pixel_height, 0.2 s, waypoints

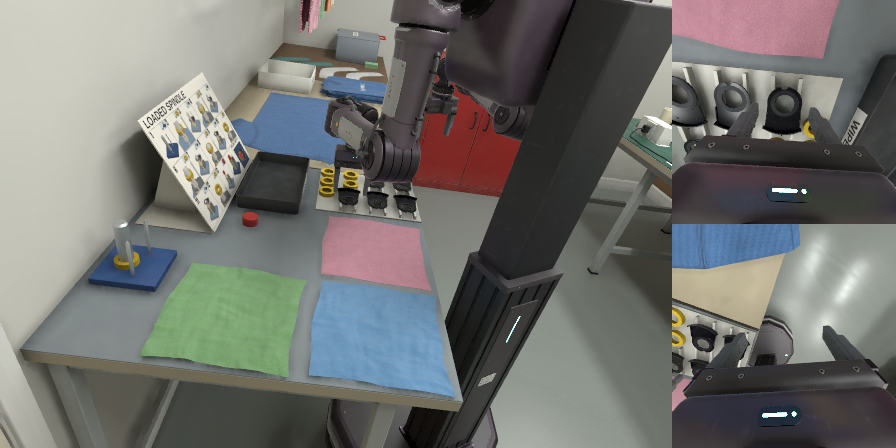R 377 459 1312, 0 100 0, 91 0 42, 110. L 110 551 1031, 0 100 0, -100 0 2, 72. Base. Camera 606, 7 55 84, 99 -12 0

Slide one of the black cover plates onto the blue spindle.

R431132148500500500500 L349191047500500500500 B500500500
